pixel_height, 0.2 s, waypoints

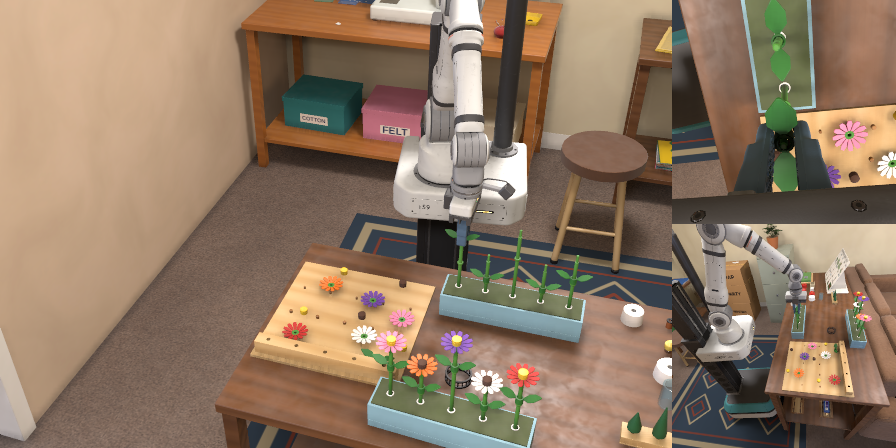R 250 1074 1440, 0 100 1, -34 1 -94, 14. Base. Camera 1279, -2 58 81, 100 3 0

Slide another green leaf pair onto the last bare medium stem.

R462237202500500500495 B500500500
